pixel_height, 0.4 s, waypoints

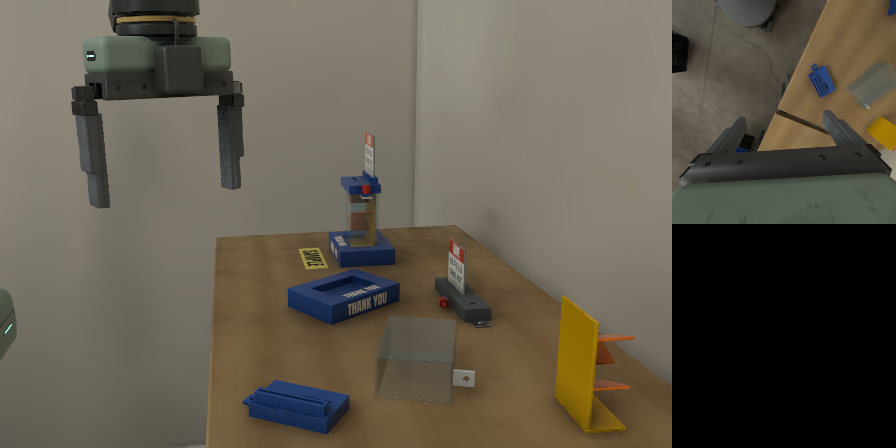R -145 108 579, 0 100 -1, 78 1 62, 110. Camera 371, 0 24 97, 100 1 0

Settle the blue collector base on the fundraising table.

R176187256500501500500
